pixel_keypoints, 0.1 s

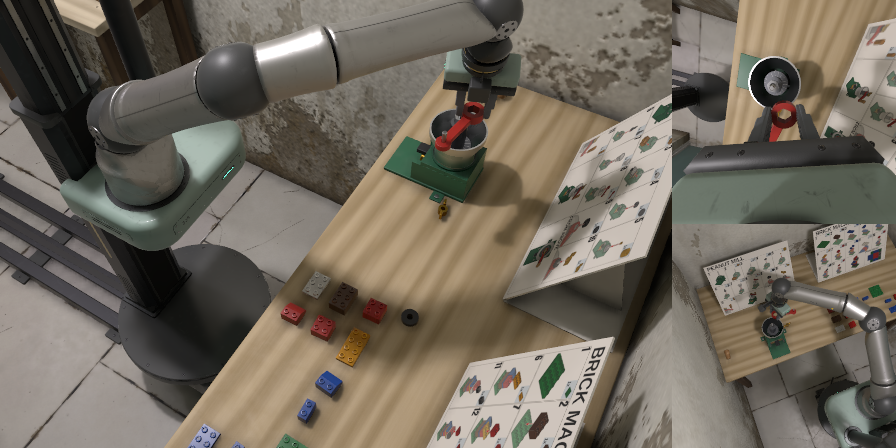R 231 -193 1062, 7 43 90, 98 13 -14, 34. Camera 1765, -3 -58 -82

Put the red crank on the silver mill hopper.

R643263499619333497645334501
